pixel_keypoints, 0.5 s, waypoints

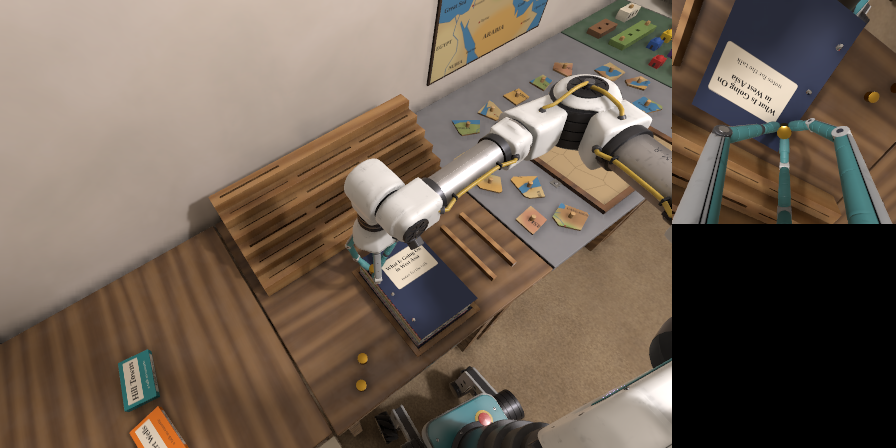R 86 101 843, 8 54 84, -81 52 -25, 16, tips 0 -14 199, 12 7 199, -12 8 199. Base. Camera 1607, -9 -54 -84

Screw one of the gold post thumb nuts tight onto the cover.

R537525500540568490534560511t500516494i479487490m519487491 B500500500
